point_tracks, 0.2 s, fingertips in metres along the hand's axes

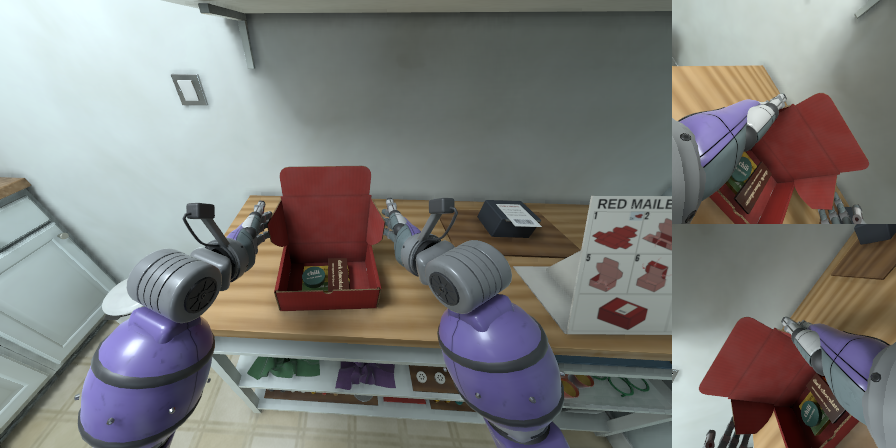R 43 -1 450, -86 -14 50, 52 -20 83, 29, tips 55 104 74, 27 143 97, 4 153 103, -17 144 99. L -82 3 445, 82 -17 54, 57 18 -80, 28, tips 55 -104 75, 26 -141 101, 5 -152 103, -18 -143 99. Base. Head -3 39. Camera 501, 0 -78 -63
0: (418.8, 232.1, 0.390)
1: (351.0, 225.1, 0.429)
2: (361.6, 220.3, 0.470)
3 thumb: (0.055, 0.104, 0.074)
4 index: (0.027, 0.143, 0.097)
5 middle: (0.004, 0.153, 0.103)
6 ring: (-0.017, 0.144, 0.099)
10: (228.4, 236.7, 0.380)
11: (298.8, 226.6, 0.426)
12: (288.8, 222.2, 0.464)
13 thumb: (0.055, -0.104, 0.075)
14 index: (0.026, -0.141, 0.101)
15 middle: (0.005, -0.152, 0.103)
16 ring: (-0.018, -0.143, 0.099)
base: (0.000, 0.000, 0.000)
head: (-0.050, 0.682)

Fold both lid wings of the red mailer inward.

0: (420.0, 233.3, 0.390)
1: (350.3, 231.1, 0.417)
2: (358.9, 224.6, 0.461)
3 thumb: (0.057, 0.103, 0.074)
5 middle: (0.004, 0.153, 0.102)
6 ring: (-0.018, 0.142, 0.101)
10: (227.6, 237.9, 0.381)
11: (299.7, 232.3, 0.415)
12: (291.9, 226.3, 0.456)
14 index: (0.026, -0.142, 0.099)
15 middle: (0.005, -0.153, 0.102)
16 ring: (-0.018, -0.141, 0.102)
head: (-0.048, 0.682)
